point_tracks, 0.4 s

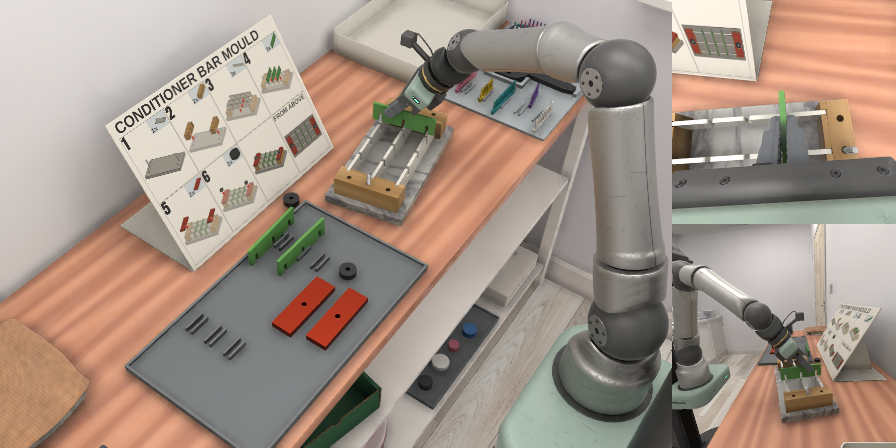R 112 -229 1539, -56 36 75, 42 -66 62, 5. Camera 1062, 0 -69 -72
0: (430.1, 78.9, 1.449)
1: (388.7, 112.3, 1.532)
2: (393.5, 105.1, 1.547)

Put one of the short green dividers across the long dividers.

0: (429.3, 81.2, 1.453)
1: (388.6, 113.6, 1.537)
2: (392.4, 107.9, 1.550)
